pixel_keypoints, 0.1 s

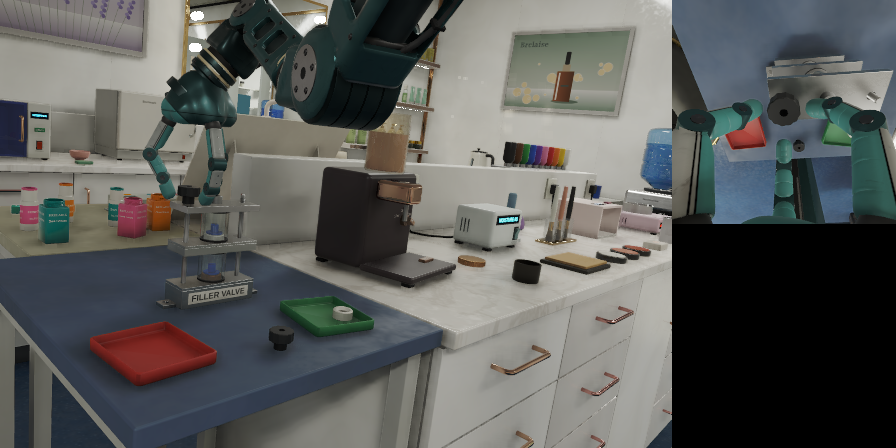R -198 -47 753, -11 98 18, 98 8 20, 50, tips 0 -34 152, 30 17 152, -28 16 152. Camera 1160, 11 -98 -18

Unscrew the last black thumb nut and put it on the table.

R384323483350451491404459477t500500500i500500500m499500500
